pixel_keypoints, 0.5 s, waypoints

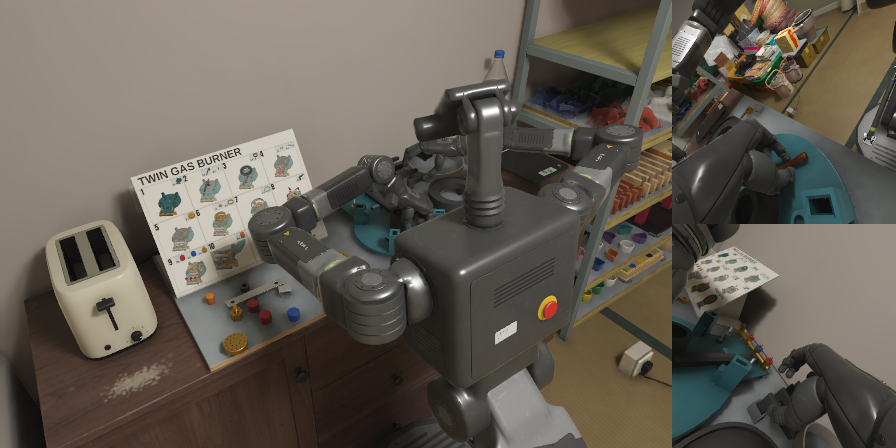R 232 -153 1455, -44 63 65, -85 -53 -6, 48, tips 15 15 124, 23 79 126, 6 78 125, -10 40 66, -21 39 60. L 210 25 1309, 5 81 59, -99 10 -5, 2, tips 15 -34 124, 16 -58 125, 7 -45 63, -10 -42 56, -22 -42 51. Base. Camera 847, -5 -81 -59

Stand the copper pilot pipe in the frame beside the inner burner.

R603374499590430500568408499t500500500i500500500m500501500r500500500l500500500 L584467466574515484586513484t500506500i498493500m500502508r500501509l501502507 B500500500
